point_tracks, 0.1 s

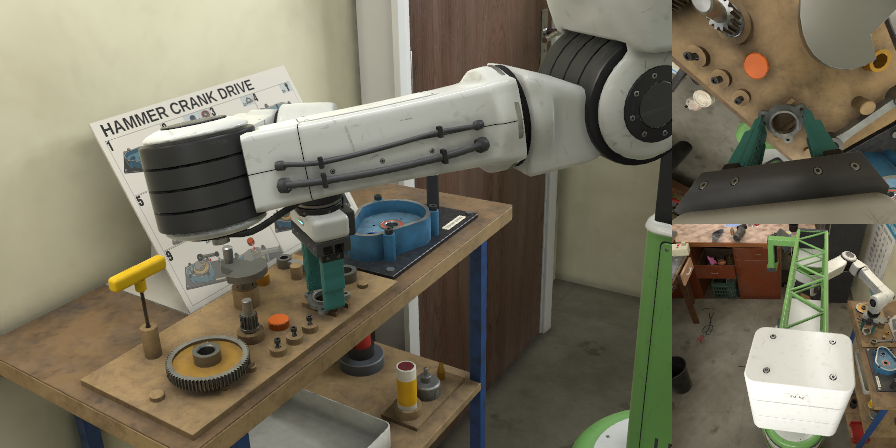R -15 91 1035, 7 92 39, -39 -33 86, 53. Base. Camera 1376, -7 -92 -38
0: (317.0, 208.1, 0.988)
1: (334.2, 300.0, 1.003)
2: (314.4, 278.4, 1.066)
base: (0.000, 0.000, 0.000)

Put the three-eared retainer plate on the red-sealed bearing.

0: (316.9, 208.3, 0.988)
1: (328.4, 294.0, 1.021)
2: (319.5, 284.3, 1.049)
